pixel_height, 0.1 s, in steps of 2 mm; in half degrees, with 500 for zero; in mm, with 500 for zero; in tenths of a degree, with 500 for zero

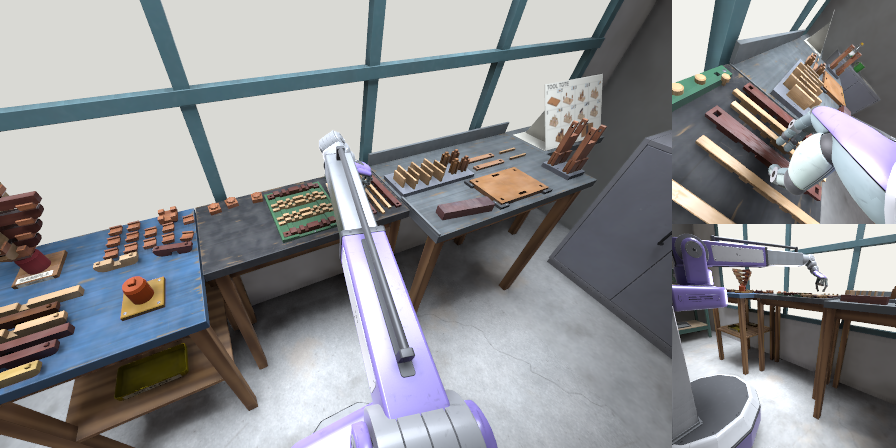R 83 612 862, 0 100 0, 91 0 41, 28, tips 15 26 122, 23 70 123, 6 69 123, -9 31 78, -18 32 70. Base. Camera 1487, 0 68 73, 100 0 0

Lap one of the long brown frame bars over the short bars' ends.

R358186436500504499501t500500500i500500500m500500500r500500500l500501500 B500500500
